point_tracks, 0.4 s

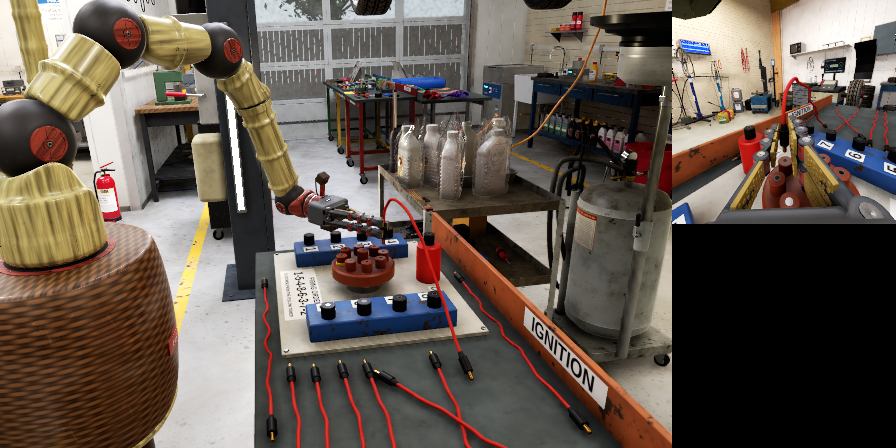R 96 4 1146, 77 24 -59, -64 28 -72, 14. Base. Camera 548, -4 -94 -34
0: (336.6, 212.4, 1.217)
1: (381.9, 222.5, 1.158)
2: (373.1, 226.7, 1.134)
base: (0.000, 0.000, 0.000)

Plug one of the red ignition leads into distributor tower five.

0: (336.3, 220.5, 1.225)
1: (379.6, 230.9, 1.160)
2: (374.3, 233.4, 1.145)
